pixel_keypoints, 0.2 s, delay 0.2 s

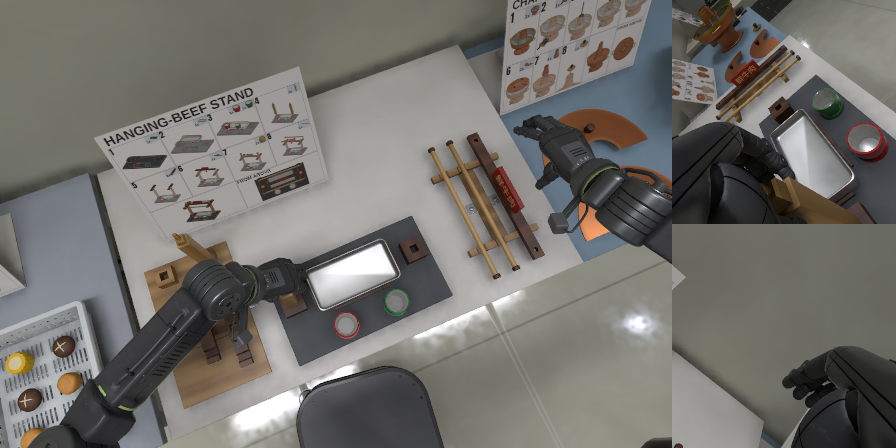R 316 -111 737, -12 -4 99, -31 -95 -8, 81, tips 9 -12 102, 18 86 105, 3 84 105, -10 84 102, -23 83 89. L -96 129 836, -7 35 94, -90 38 -21, 26, tips 10 -23 105, 19 -63 105, 3 -62 103, -10 -69 102, -23 -70 92. Base. Camera 1047, 0 -28 -96

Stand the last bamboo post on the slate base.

R738383500700439500682355500t500500501m500500500r500500500l500500500 L445580500430614497465590503t495515498i499493500m500493501r500500500l500500500 B500500500
